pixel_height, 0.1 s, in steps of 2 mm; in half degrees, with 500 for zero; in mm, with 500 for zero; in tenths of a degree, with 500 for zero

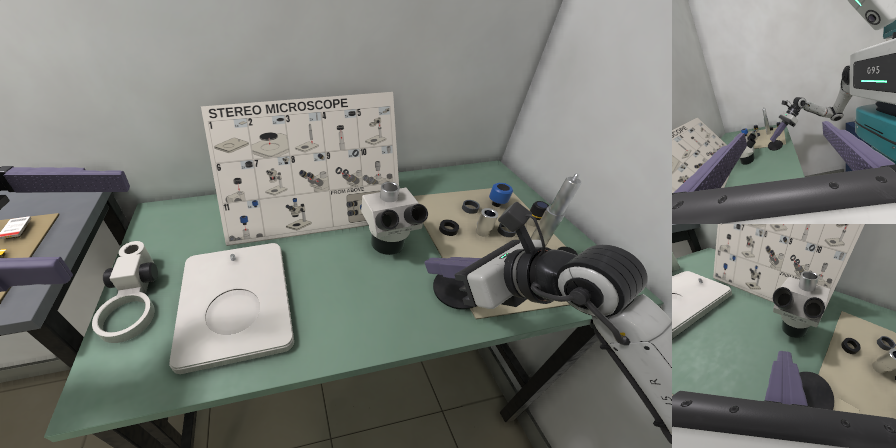R 177 440 386, -41 65 65, 85 0 53, 0. L -252 212 249, 99 7 11, 11 -1 -99, 128. Base. Camera 1246, 0 66 75, 100 0 0

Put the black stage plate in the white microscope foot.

R434264404500499500540
